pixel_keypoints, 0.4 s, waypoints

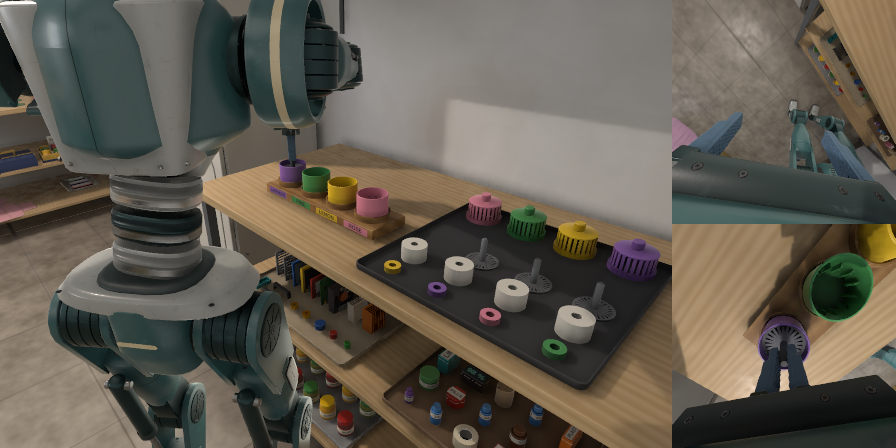R -123 -193 1254, 2 89 45, 12 45 -89, 11. L -504 -212 986, 2 89 45, 99 6 -16, 110. Base. Camera 502, -2 -89 -45

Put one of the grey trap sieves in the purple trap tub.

R453334501455397497456400505 B500500500
